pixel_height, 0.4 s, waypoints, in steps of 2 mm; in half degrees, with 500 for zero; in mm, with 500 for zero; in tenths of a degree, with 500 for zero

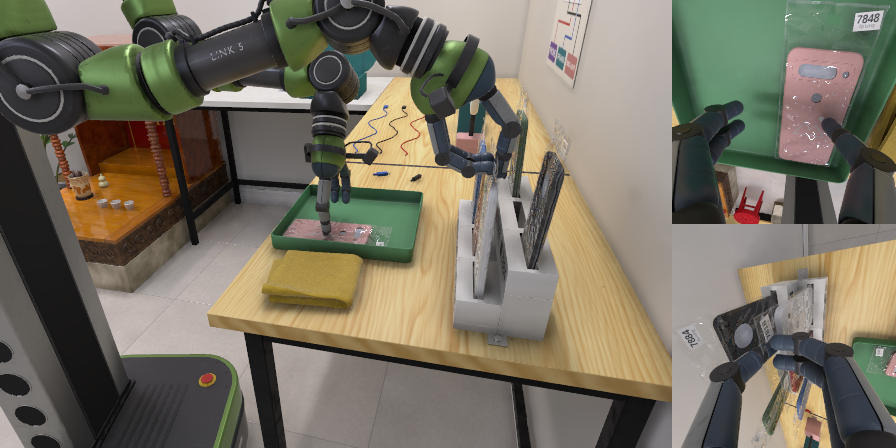R 172 194 491, 43 90 -4, -87 42 26, 0, tips 0 -14 148, 12 -5 134, -12 -5 133. L -18 363 732, 3 99 11, -25 12 -96, 86, tips 0 51 146, 12 -52 147, -12 -52 146. Base. Camera 1203, -2 47 88, 100 4 0

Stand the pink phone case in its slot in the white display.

R484167505t500519492i500487490m500489491 L329216420489500503502t500501499i500500500m500500500 B500500500
